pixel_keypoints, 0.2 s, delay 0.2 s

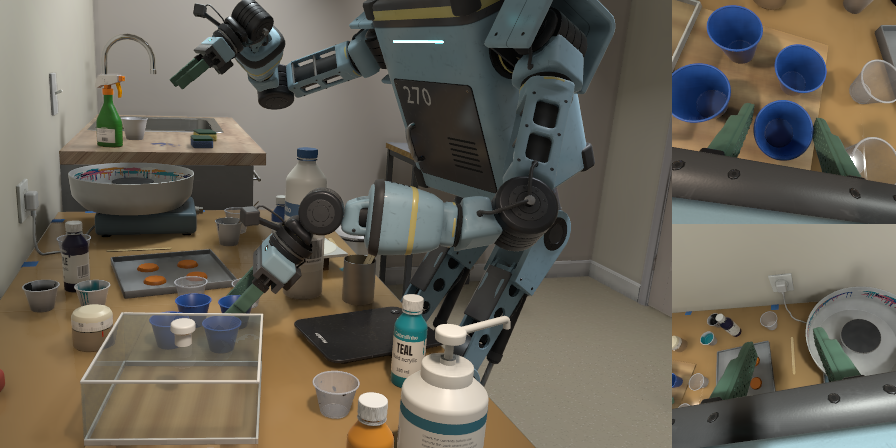R -333 -305 1368, -73 67 -14, -41 -26 88, 62. L -164 130 1020, -68 72 12, -12 -26 96, 64. Base. Camera 1117, 5 -97 -25

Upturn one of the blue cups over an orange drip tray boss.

R386233500348288500340284500 L446540501397607498395636503 B500500500
